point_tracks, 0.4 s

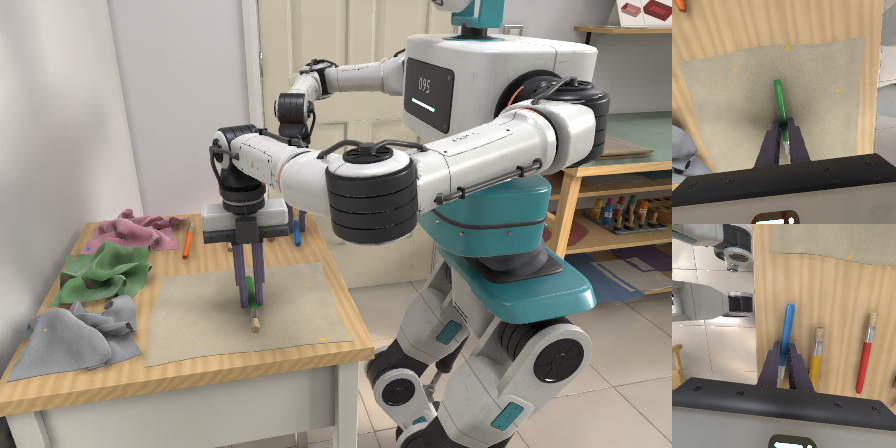R -88 4 1093, -1 91 41, -99 4 -11, 15. L -142 123 823, 0 91 41, 97 -9 21, 14. Base. Camera 1270, 0 -91 -41
0: (293.8, 173.4, 1.044)
1: (303.1, 224.4, 1.095)
2: (287.5, 225.1, 1.091)
10: (245.3, 231.9, 0.774)
11: (260.6, 295.4, 0.826)
12: (240.4, 297.8, 0.819)
base: (0.000, 0.000, 0.000)

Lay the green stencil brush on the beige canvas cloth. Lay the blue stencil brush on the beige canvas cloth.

0: (293.8, 173.4, 1.044)
1: (302.1, 224.4, 1.095)
2: (288.5, 225.0, 1.091)
10: (245.3, 232.0, 0.774)
11: (263.9, 295.1, 0.827)
12: (237.0, 298.3, 0.818)
